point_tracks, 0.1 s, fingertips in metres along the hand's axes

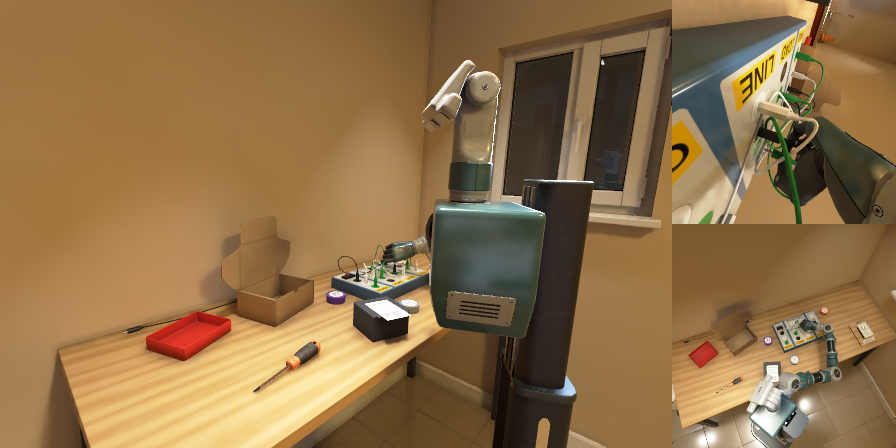R 198 152 1367, -66 29 69, -71 8 -70, 0, tips 17 37 106, 19 58 108, 7 46 62, -10 43 55, -22 42 50. Base. Camera 453, 2 -99 -16
0: (405.8, 252.8, 1.283)
1: (383.9, 259.0, 1.374)
2: (381.0, 259.7, 1.360)
3 thumb: (0.017, 0.037, 0.106)
4 index: (0.019, 0.058, 0.108)
5 middle: (0.007, 0.046, 0.062)
6 ring: (-0.010, 0.043, 0.055)
7 little: (-0.022, 0.042, 0.050)
base: (0.000, 0.000, 0.000)

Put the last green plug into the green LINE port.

0: (405.9, 253.7, 1.284)
1: (384.0, 259.8, 1.374)
2: (381.1, 260.6, 1.360)
3 thumb: (0.018, 0.045, 0.102)
4 index: (0.020, 0.050, 0.104)
6 ring: (-0.011, 0.044, 0.055)
7 little: (-0.021, 0.041, 0.051)
